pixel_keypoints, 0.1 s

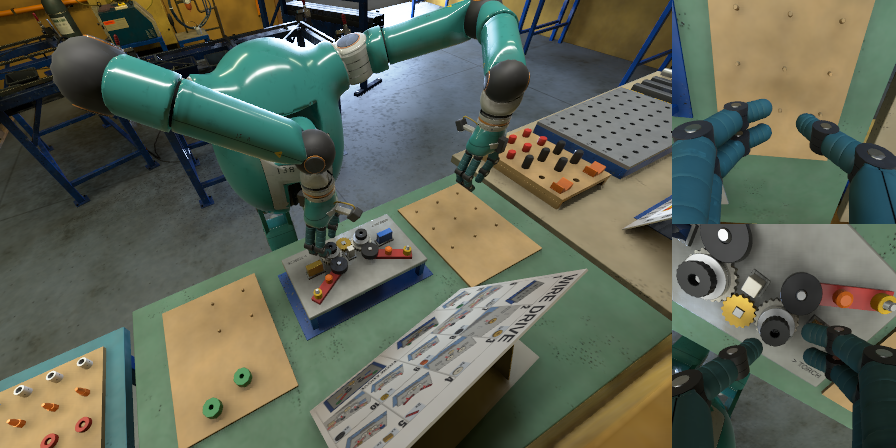R -20 38 672, 7 66 75, -40 71 -58, 32, tips 0 -26 145, 12 22 146, -12 24 147. L 332 -105 737, 8 67 74, 86 -42 29, 19, tips 0 19 145, 12 -18 147, -12 -18 147. Base. Camera 650, -7 -67 -74

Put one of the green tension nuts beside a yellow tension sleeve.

R466491446479532460471565448t500499500i500504500m500504500 L650369500641430499631438502t500499500i500501500m500500500 B500500500
